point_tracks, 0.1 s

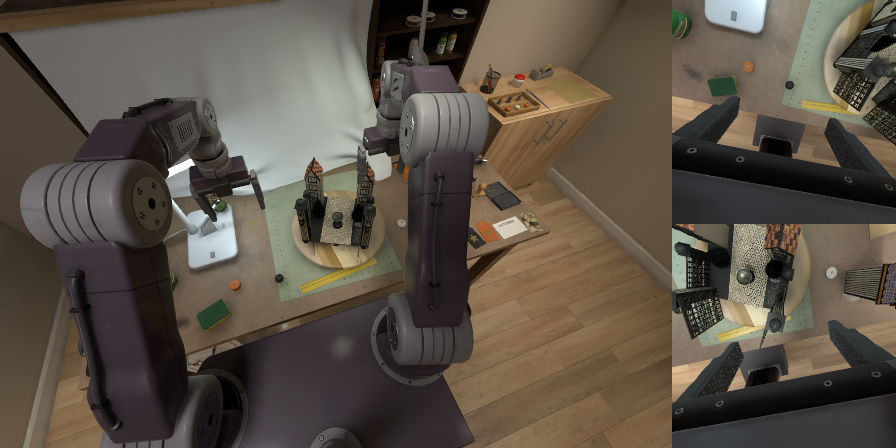R 126 -142 750, 0 56 83, 95 -27 18, 110. L -249 -37 678, 0 56 83, 95 -27 18, 110. Camera 957, 0 -56 -83
0: (386.7, 136.8, 0.651)
1: (358.2, 177.8, 0.738)
2: (400.8, 167.0, 0.762)
10: (219.8, 174.7, 0.579)
11: (262.3, 201.9, 0.690)
12: (210.3, 215.0, 0.667)

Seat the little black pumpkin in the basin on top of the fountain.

0: (386.9, 136.7, 0.651)
1: (358.4, 177.6, 0.738)
2: (401.0, 166.9, 0.762)
10: (220.0, 174.4, 0.579)
11: (262.5, 201.7, 0.690)
12: (210.4, 214.8, 0.667)
